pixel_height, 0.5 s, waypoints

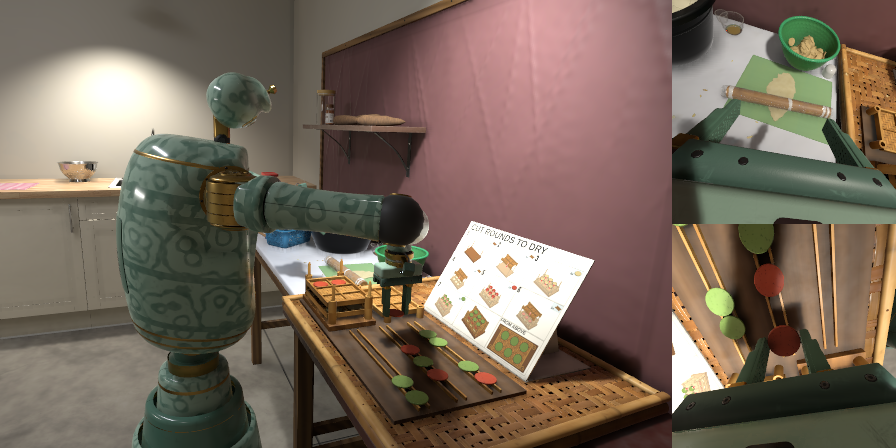R 160 441 1038, 0 100 -1, -94 -1 -35, 42. L -61 359 1586, 70 64 31, 40 1 -92, 110. Base. Camera 563, 1 21 98, 100 -3 0

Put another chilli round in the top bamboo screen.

R374274187500500500499 L316226203 B500500500
